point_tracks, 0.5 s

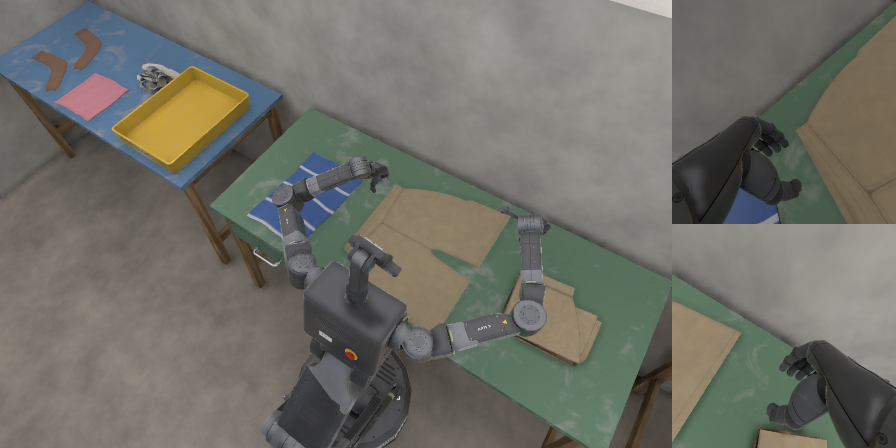R 692 38 1739, 5 55 83, 69 -62 37, 50, tips 15 15 124, 21 79 126, 4 80 125, -12 80 122, -27 82 109. L 171 -156 1913, 5 55 83, -62 67 -41, 49, tips 15 -15 124, 21 -79 126, 4 -79 125, -12 -80 122, -28 -82 109. Base. Camera 2458, -6 -55 -83
0: (535.3, 214.8, 1.639)
1: (520.4, 239.6, 1.726)
2: (530.7, 227.5, 1.751)
3: (0.015, 0.015, 0.124)
4: (0.021, 0.079, 0.126)
5: (0.004, 0.080, 0.125)
6: (-0.012, 0.080, 0.122)
7: (-0.027, 0.082, 0.109)
10: (378.4, 164.3, 1.813)
11: (372.6, 189.6, 1.899)
12: (382.7, 178.5, 1.927)
13: (0.015, -0.015, 0.124)
14: (0.021, -0.079, 0.126)
15: (0.004, -0.079, 0.125)
16: (-0.012, -0.080, 0.122)
17: (-0.028, -0.082, 0.109)
base: (0.000, 0.000, 0.000)

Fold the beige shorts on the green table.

0: (520.0, 198.9, 1.718)
1: (507.2, 223.7, 1.805)
2: (515.8, 211.5, 1.832)
3: (0.015, 0.014, 0.124)
5: (0.004, 0.079, 0.125)
7: (-0.027, 0.083, 0.109)
10: (389.4, 162.5, 1.852)
11: (383.4, 187.3, 1.938)
12: (392.8, 176.4, 1.967)
13: (0.015, -0.014, 0.124)
15: (0.004, -0.080, 0.125)
17: (-0.027, -0.082, 0.109)
